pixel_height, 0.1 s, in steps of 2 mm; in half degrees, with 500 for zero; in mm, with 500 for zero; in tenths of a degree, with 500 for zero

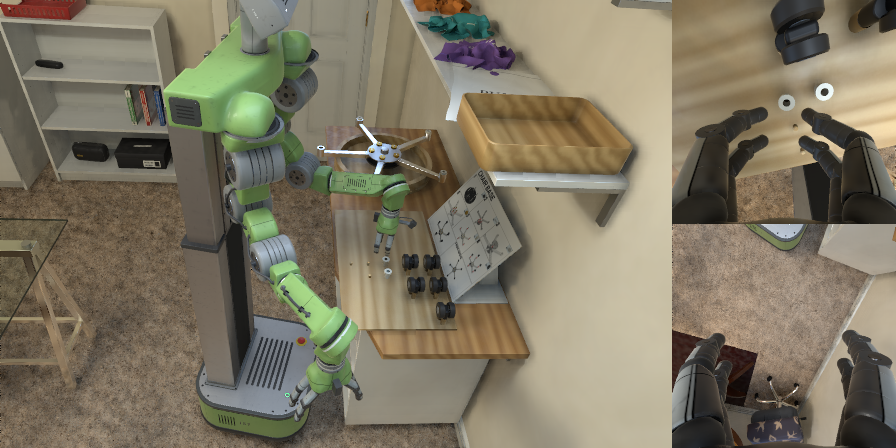R 48 1004 555, 0 100 0, 93 0 37, 126, tips 18 -74 147, 18 74 147, -18 74 147, -18 -74 147. L 241 1105 1179, 0 100 1, -27 1 -96, 37, tips 19 27 147, 18 -26 146, -18 -26 146, -18 26 147. Base. Camera 1978, 5 65 76, 100 -7 0

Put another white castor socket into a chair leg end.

R325398487 L382248431499503500501t500500500m500500500r500500500 B500500500
